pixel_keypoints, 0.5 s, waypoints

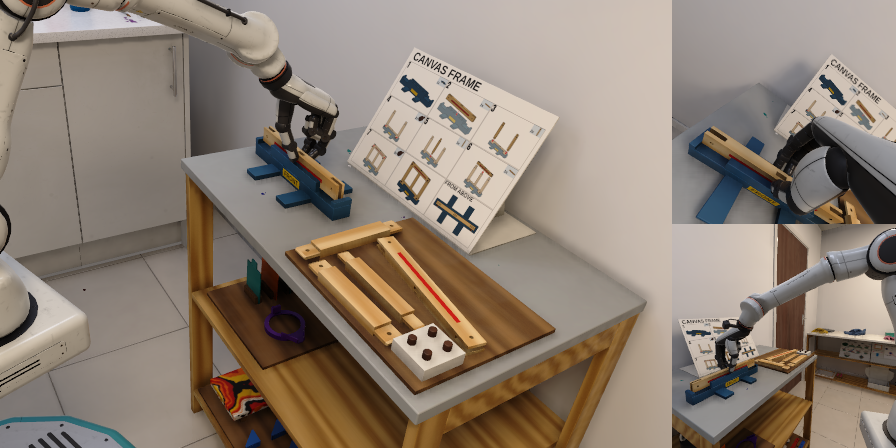R -73 -154 1368, -8 84 53, 84 -22 49, 13, tips 22 49 176, 34 83 178, 8 84 178, -15 61 79, -31 60 72. Base. Camera 671, 10 -84 -52

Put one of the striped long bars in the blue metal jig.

R468312500456394498474388502t500493500i500509500m500507500r500499502l500499502 B500501500
